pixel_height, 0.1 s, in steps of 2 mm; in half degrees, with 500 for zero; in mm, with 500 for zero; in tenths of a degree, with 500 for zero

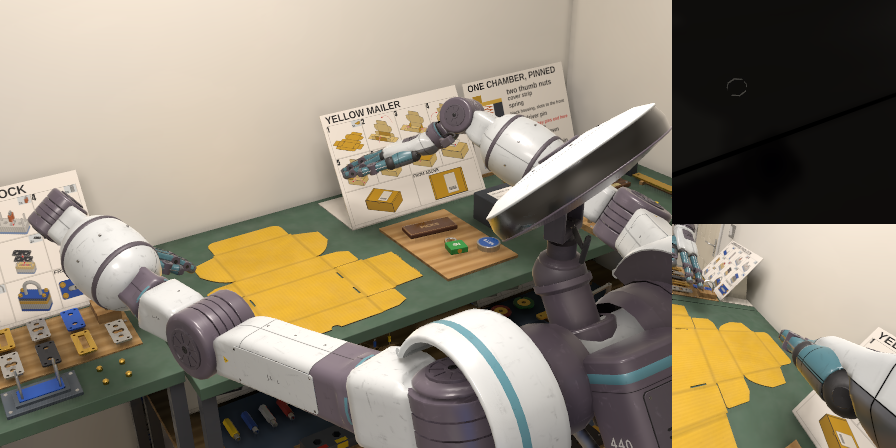R 89 828 1778, -21 98 -6, -91 -17 38, 34, tips 73 128 92, 37 175 123, 6 190 126. L -447 881 1447, 7 99 -9, -73 -1 -69, 36, tips 73 -128 92, 38 -177 119, 6 -190 126. Base. Camera 1849, -2 45 89, 100 5 0

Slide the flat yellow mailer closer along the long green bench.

R394198511469510499501t499500500i500504495 L140299484500500500501i500500500m500500500
